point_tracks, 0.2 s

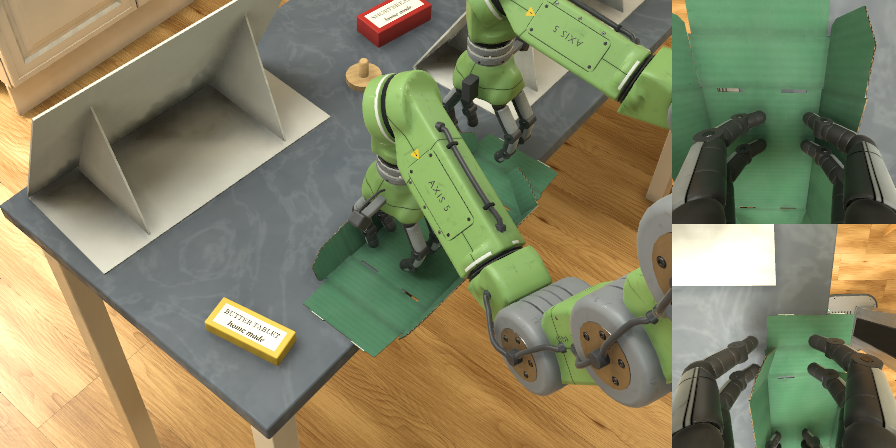R 216 -126 1333, 9 66 74, 75 45 -49, 56, tips 19 -36 146, 18 35 146, -18 36 146, -18 -37 146. L 84 25 1249, 3 62 78, -73 -51 44, 40, tips 18 28 147, 18 -28 147, -18 -28 147, -18 28 146. Base. Camera 1008, -3 -63 -78
0: (488.2, 69.5, 1.244)
1: (463.6, 124.8, 1.351)
2: (507.1, 146.0, 1.314)
3: (0.019, -0.036, 0.146)
4: (0.018, 0.035, 0.146)
5: (-0.018, 0.036, 0.146)
6: (-0.018, -0.037, 0.146)
10: (399.3, 183.0, 1.155)
11: (380.2, 230.1, 1.262)
12: (414.5, 253.6, 1.235)
13: (0.018, 0.028, 0.147)
14: (0.018, -0.028, 0.147)
15: (-0.018, -0.028, 0.147)
16: (-0.018, 0.028, 0.146)
base: (0.000, 0.000, 0.000)

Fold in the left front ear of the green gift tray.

0: (488.7, 72.4, 1.224)
1: (469.0, 132.1, 1.329)
2: (513.6, 150.9, 1.288)
3: (0.019, -0.037, 0.147)
4: (0.018, 0.036, 0.146)
10: (400.7, 190.1, 1.162)
11: (380.3, 235.7, 1.269)
12: (416.7, 260.6, 1.241)
14: (0.018, -0.032, 0.148)
15: (-0.018, -0.029, 0.148)
16: (-0.018, 0.032, 0.148)
